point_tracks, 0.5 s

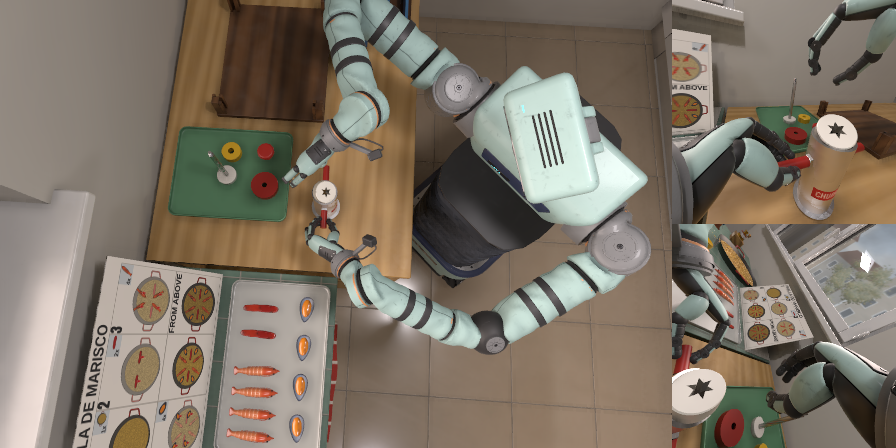R -76 -103 903, -39 20 90, -69 58 -43, 23, tips 14 25 103, 19 61 105, 5 60 104. L -29 -5 989, 3 -64 77, 100 7 2, 9, tips 13 -27 104, 17 -48 105, 3 -49 105. Base. Camera 1067, 0 -21 -98
0: (318.9, 154.1, 0.795)
1: (306.0, 168.5, 0.912)
2: (291.1, 179.5, 0.894)
3: (0.014, 0.025, 0.103)
4: (0.019, 0.061, 0.105)
5: (0.005, 0.060, 0.104)
10: (319.2, 257.7, 0.897)
11: (328.5, 221.3, 0.989)
12: (316.0, 220.5, 0.989)
13: (0.013, -0.027, 0.104)
14: (0.017, -0.048, 0.105)
15: (0.003, -0.049, 0.105)
base: (0.000, 0.000, 0.000)

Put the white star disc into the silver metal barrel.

0: (312.8, 145.7, 0.795)
1: (298.0, 164.4, 0.910)
2: (280.9, 175.3, 0.885)
3: (0.012, 0.018, 0.104)
4: (0.020, 0.060, 0.105)
5: (0.005, 0.060, 0.105)
10: (319.1, 257.9, 0.897)
11: (326.6, 221.4, 0.990)
12: (317.9, 220.8, 0.989)
13: (0.012, -0.036, 0.101)
14: (0.017, -0.043, 0.103)
15: (0.003, -0.045, 0.103)
